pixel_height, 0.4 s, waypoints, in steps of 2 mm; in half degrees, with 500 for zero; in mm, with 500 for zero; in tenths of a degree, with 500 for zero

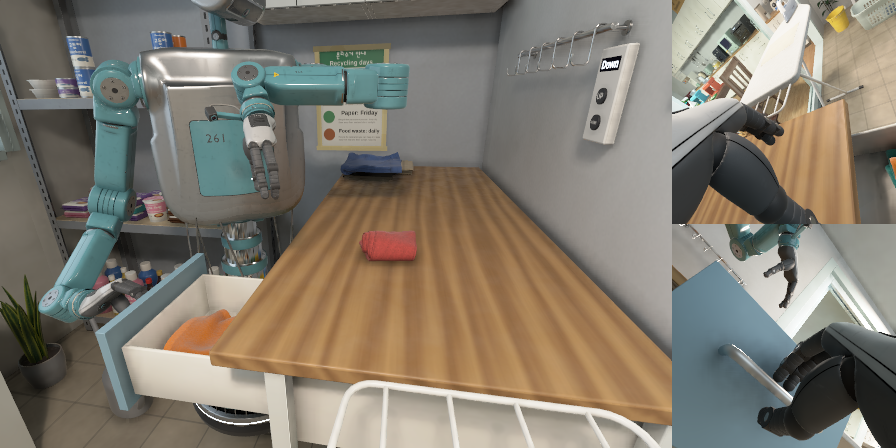R -403 425 607, 86 44 -26, 42 -90 -13, 31, tips 15 24 124, 21 70 125, 4 69 125. L -138 162 617, 5 99 -13, -35 14 93, 96, tips 15 12 123, 21 -106 124, 4 -106 125. Base. Camera 1163, -1 36 93, 100 2 0

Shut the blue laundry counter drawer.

R149312369500500501499t500500500i500500500m500500500 Lt500499500i500500500m500500500 B500500500
